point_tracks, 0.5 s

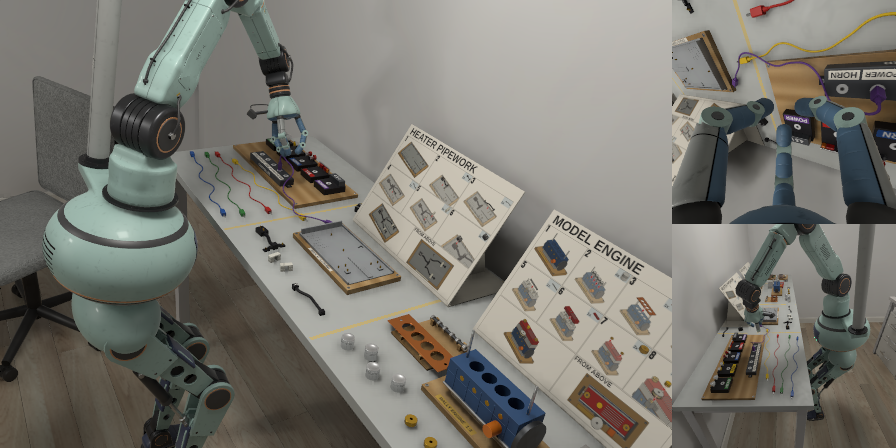R -130 -207 1747, 17 98 8, 20 -12 97, 26, tips 0 -21 147, 18 11 147, -19 11 147. Base. Camera 807, 9 -87 -48
0: (281.5, 106.9, 1.737)
1: (286.7, 149.5, 1.725)
2: (291.2, 149.4, 1.770)
3: (0.000, -0.021, 0.147)
4: (0.018, 0.011, 0.147)
5: (-0.019, 0.011, 0.147)
base: (0.000, 0.000, 0.000)

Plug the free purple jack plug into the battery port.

0: (279.8, 116.7, 1.714)
1: (295.2, 157.1, 1.698)
2: (291.7, 159.4, 1.743)
5: (-0.019, 0.011, 0.146)
